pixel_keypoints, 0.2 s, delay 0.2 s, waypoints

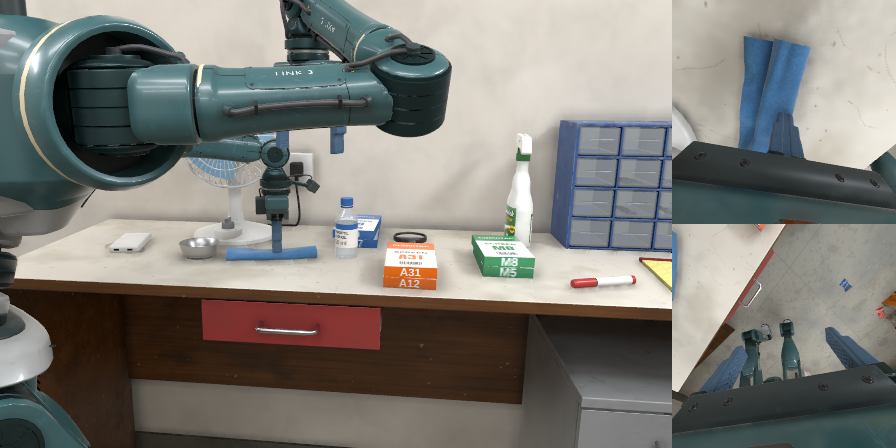R -42 -125 900, 0 98 22, 72 15 -67, 110. L -131 51 1300, 0 98 21, 15 21 -97, 0. Base. Camera 469, 1 -98 -22

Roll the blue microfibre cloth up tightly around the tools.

R471258500 L439452521440531518439527523 B500500500
